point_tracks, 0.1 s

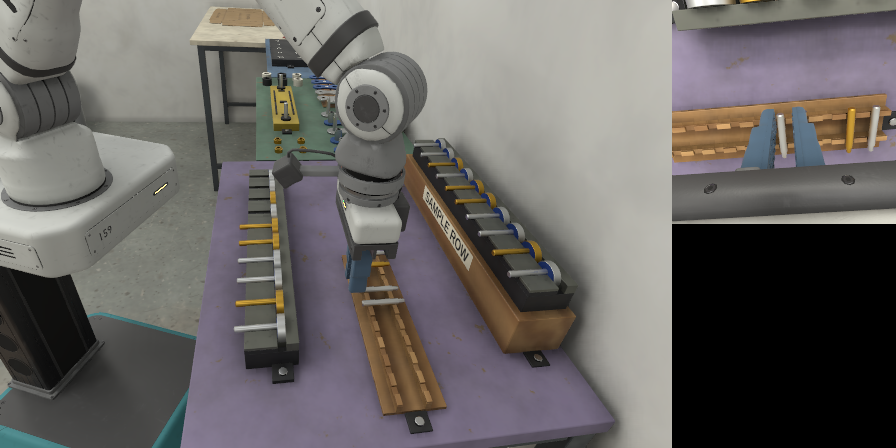R 25 64 511, -8 81 58, -16 -58 80, 14. Camera 404, 7 -82 -57
0: (367.0, 192.0, 0.442)
1: (357.7, 284.7, 0.497)
2: (352.4, 266.0, 0.524)

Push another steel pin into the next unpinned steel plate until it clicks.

0: (370.8, 202.2, 0.445)
1: (361.9, 293.4, 0.500)
2: (356.4, 274.5, 0.527)
